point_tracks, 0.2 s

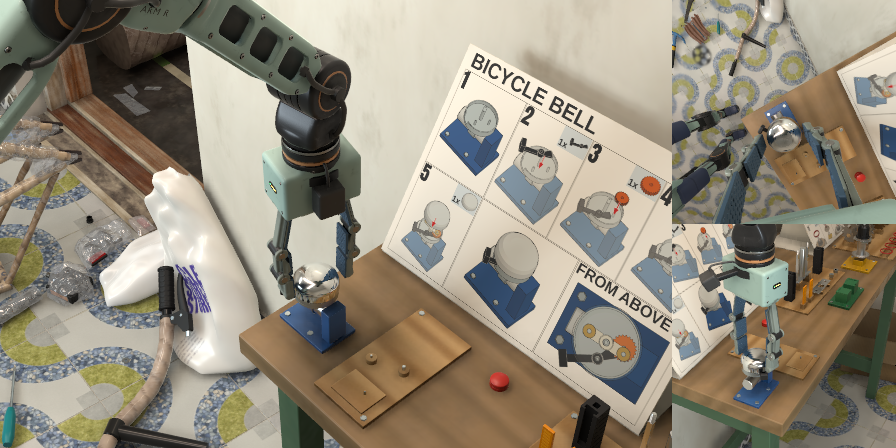R -25 56 1308, 1 73 68, 89 -32 33, 66. Base. Camera 1026, -1 -73 -68
0: (311.8, 194.6, 1.226)
1: (282.4, 281.2, 1.294)
2: (346.0, 257.3, 1.322)
base: (0.000, 0.000, 0.000)

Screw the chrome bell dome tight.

0: (311.7, 194.7, 1.226)
1: (293.7, 290.7, 1.283)
2: (333.8, 248.6, 1.334)
